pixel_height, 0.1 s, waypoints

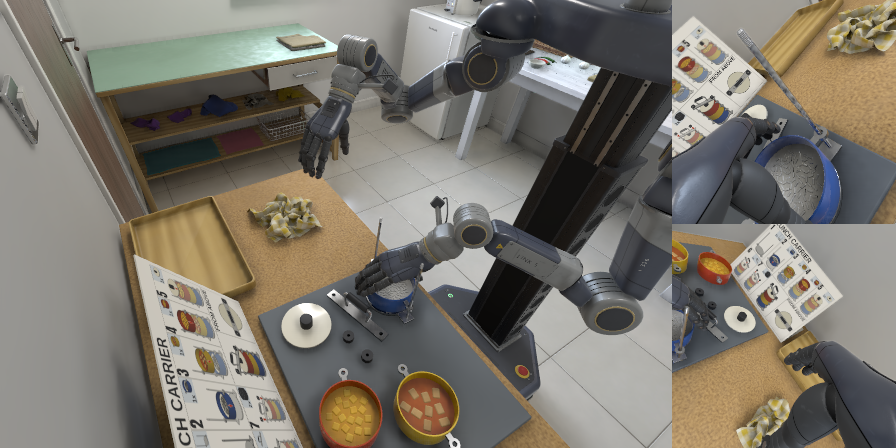R -1 459 696, 0 100 0, -57 0 -82, 96, tips 15 -12 123, 21 106 124, 4 106 125, -13 107 122, -28 104 102. L 135 645 491, -7 100 6, 100 6 7, 96, tips 23 25 118, 22 -117 119, 4 -120 123, -14 -118 118, -33 -115 95. Base. Camera 707, 1 69 72, 100 -2 0

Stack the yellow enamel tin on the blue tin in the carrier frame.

R331160247501500500500 L390273090t500501500i500500500m500500500r500500500l500501501 B500500500
